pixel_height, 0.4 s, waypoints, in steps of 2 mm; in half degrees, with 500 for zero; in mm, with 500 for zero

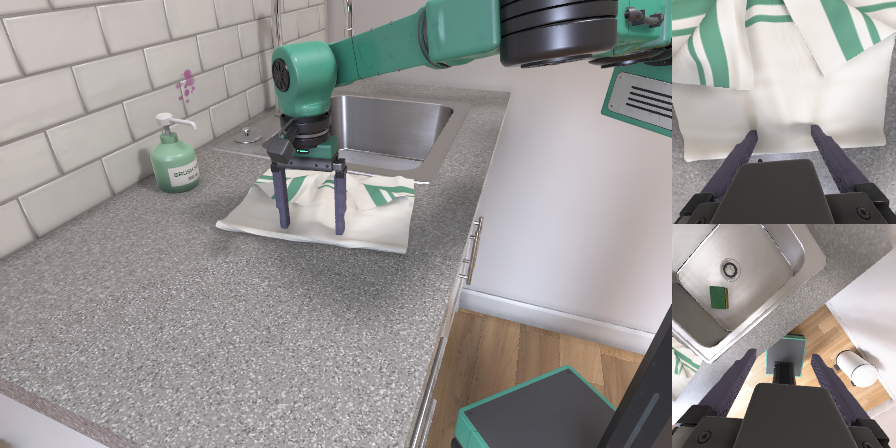R 351 134 987, 0 100 0, 93 0 37, 80. L -44 357 574, 1 100 0, 97 -1 -25, 78. Camera 1284, -1 53 85, 100 2 0

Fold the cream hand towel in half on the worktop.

R505023575500500500500 L306228461500518500500
